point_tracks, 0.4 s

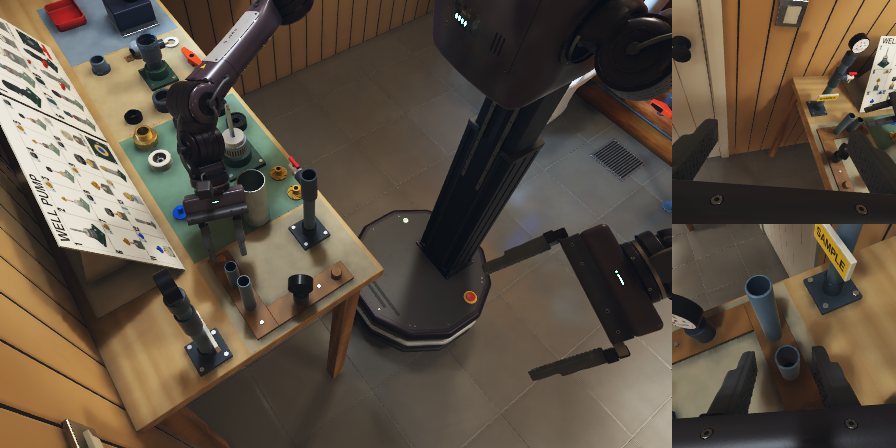R -208 54 916, 16 94 31, -96 22 -18, 46. L 198 102 520, -83 42 36, -30 -89 35, 110. Base. Camera 939, 5 -52 -85
0: (212.0, 191.3, 0.880)
1: (244.1, 247.0, 0.922)
2: (209.6, 255.1, 0.911)
10: (631.8, 273.7, 0.477)
11: (491.3, 261.5, 0.543)
12: (542.9, 375.3, 0.498)
base: (0.000, 0.000, 0.000)

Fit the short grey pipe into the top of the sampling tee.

0: (212.0, 192.6, 0.882)
1: (243.3, 248.3, 0.925)
2: (208.9, 256.0, 0.913)
10: (631.9, 272.0, 0.478)
11: (491.5, 260.1, 0.543)
12: (543.1, 373.7, 0.498)
